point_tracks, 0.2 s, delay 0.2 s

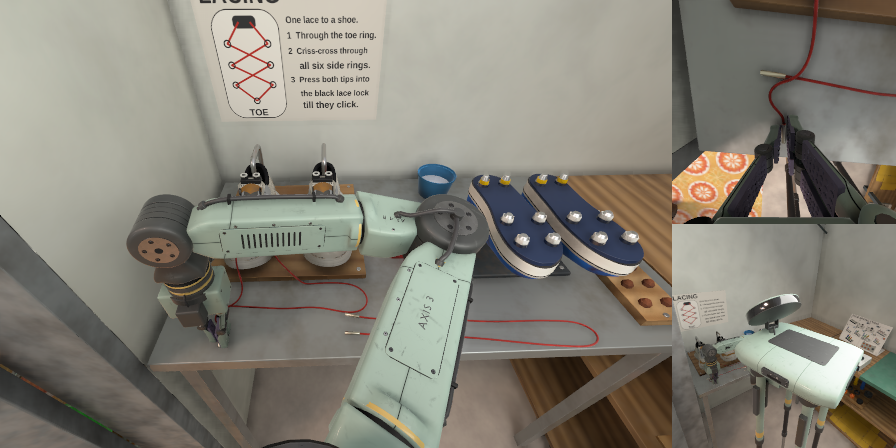R -209 193 531, 0 75 66, 99 -8 9, 7. Base. Head -17 41. Camera 516, 0 -75 -66
0: (196.5, 290.8, 0.452)
1: (209.4, 332.4, 0.529)
2: (225.1, 330.6, 0.532)
base: (0.000, 0.000, 0.000)
head: (-0.299, 0.722)

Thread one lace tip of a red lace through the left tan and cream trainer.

0: (195.8, 289.1, 0.449)
1: (200.6, 331.2, 0.527)
2: (232.9, 329.1, 0.530)
